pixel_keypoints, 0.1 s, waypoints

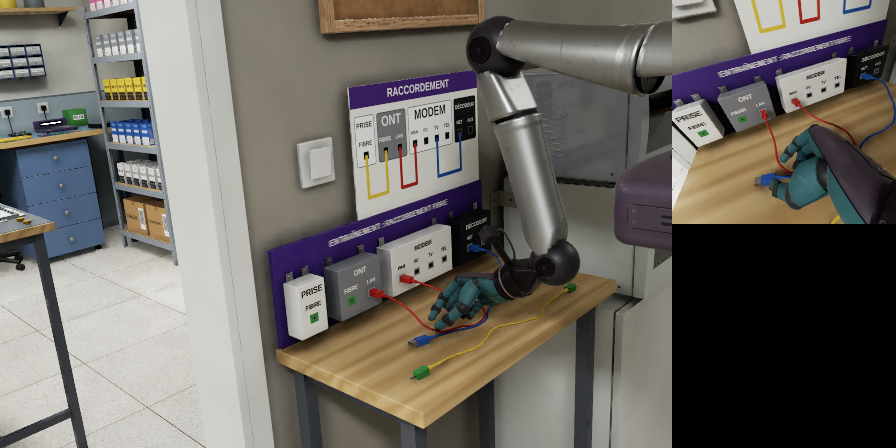R 182 170 1149, -68 72 11, -12 -26 96, 14, tips 16 26 124, 15 68 125, 6 43 74, -10 41 66, -21 39 59. Base. Camera 522, -8 -96 -26

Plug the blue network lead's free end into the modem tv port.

R647570500603648498596634502t500500500i500501499m500500500r500500500l500500500 B500501500
